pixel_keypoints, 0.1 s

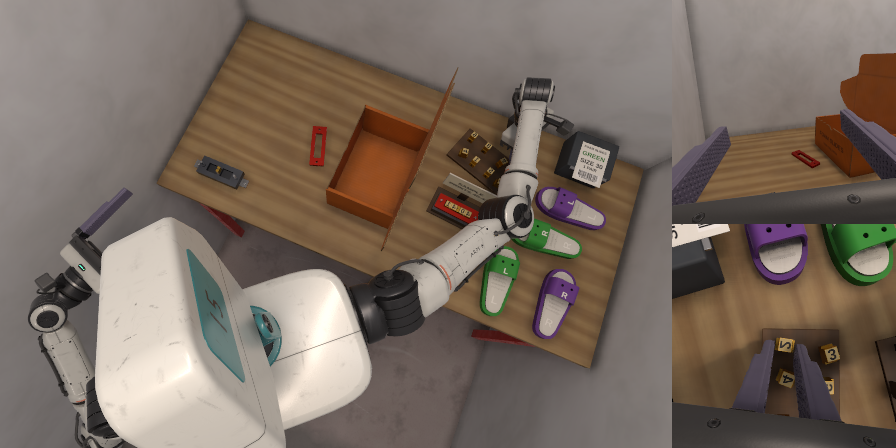R 498 -168 1124, 22 47 85, -76 63 -15, 23. L -392 -21 844, 64 -74 18, 76 59 -28, 128. Base. Camera 1940, 0 -23 -97

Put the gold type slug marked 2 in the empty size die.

R685370515683404513672419513 B500500500
